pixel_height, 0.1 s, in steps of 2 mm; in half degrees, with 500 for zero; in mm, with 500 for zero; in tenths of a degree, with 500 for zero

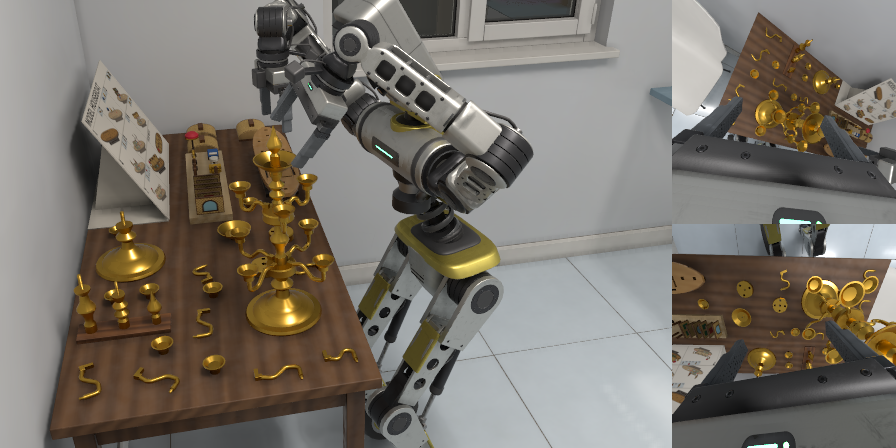R -136 554 1448, 0 100 0, 44 0 -90, 110. L -86 463 1116, -56 82 12, -35 -36 86, 110. Base. Camera 1743, 0 50 87, 100 1 0

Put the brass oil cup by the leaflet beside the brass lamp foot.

R275117595 L288136640500500500500 B536499443
